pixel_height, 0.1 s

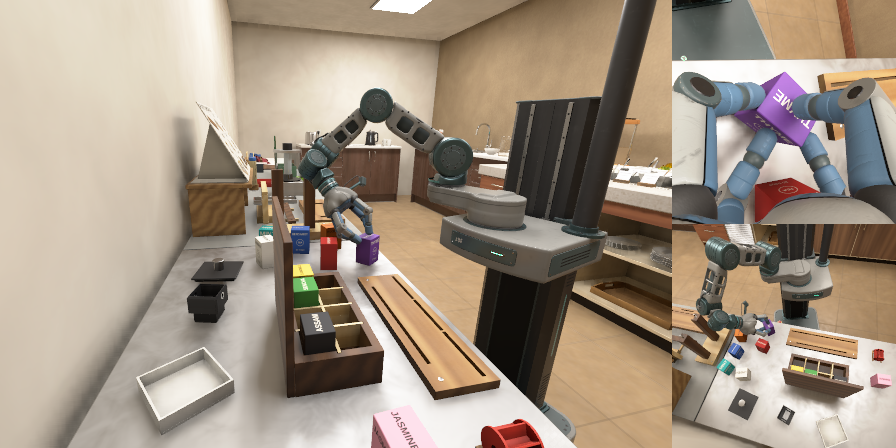R 83 292 881, 58 71 -39, -56 0 -83, 50, tips 0 -36 157, 23 0 153, 0 34 157, -23 0 154. Camera 376, 1 28 96, 100 -2 0

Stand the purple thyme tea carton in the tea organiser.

R362225112500510500486t500508498i500500500m500488496r501500500
